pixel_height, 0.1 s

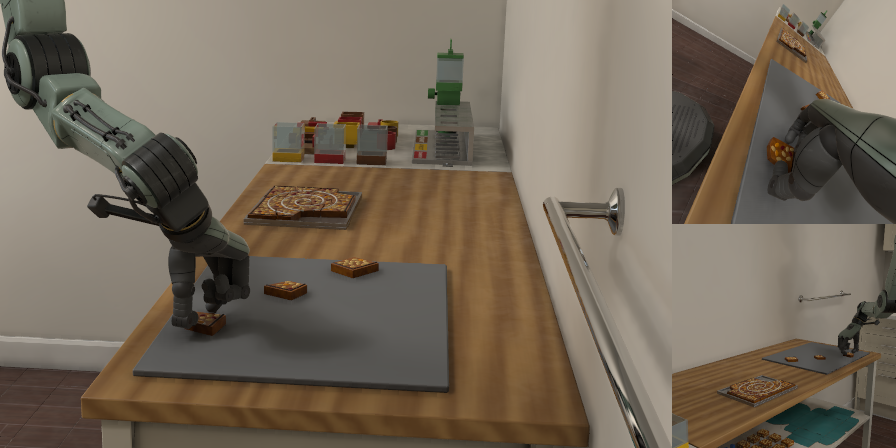R -169 493 1310, 0 100 0, 40 0 91, 20, tips 22 28 129, 23 83 131, 8 52 90, -13 48 79. Base. Camera 513, 0 26 96, 100 -1 0

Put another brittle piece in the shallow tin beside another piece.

R203319020500500500485t501505498i501494498m500500496r500500496 B500500500
